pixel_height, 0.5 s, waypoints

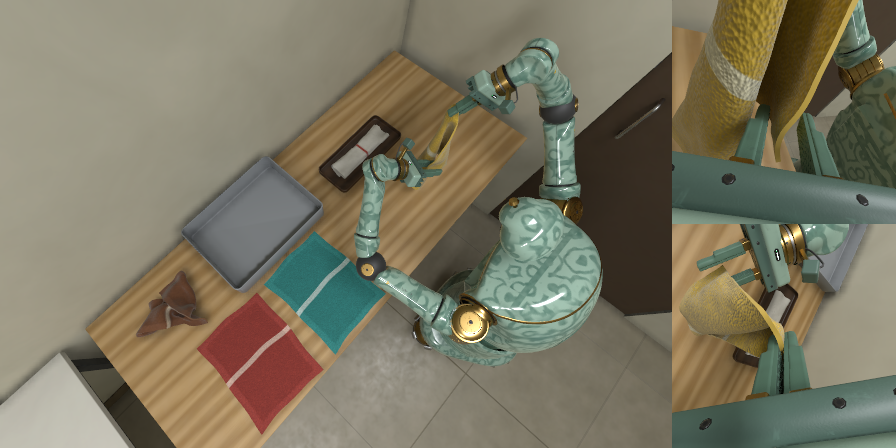R 301 757 582, -64 77 -6, -76 -64 -9, 3. L 289 940 514, 90 37 22, 32 -24 -92, 28. Base. Camera 1180, -2 94 33, 100 2 0

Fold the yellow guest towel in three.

R453111422500500500497 L434167241499499500472 B500500500
